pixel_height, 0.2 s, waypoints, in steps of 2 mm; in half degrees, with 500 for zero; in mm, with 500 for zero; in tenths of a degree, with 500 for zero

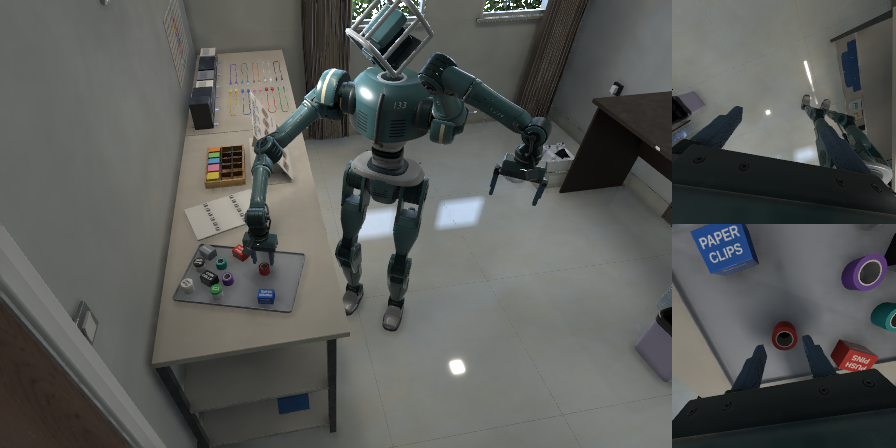R -260 1120 1015, -1 100 1, -99 -1 12, 51. L 513 768 950, 0 100 0, -92 0 40, 110. Base. Camera 1984, 0 68 73, 100 0 0

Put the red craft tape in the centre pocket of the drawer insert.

R263263423499501500500 L512194608
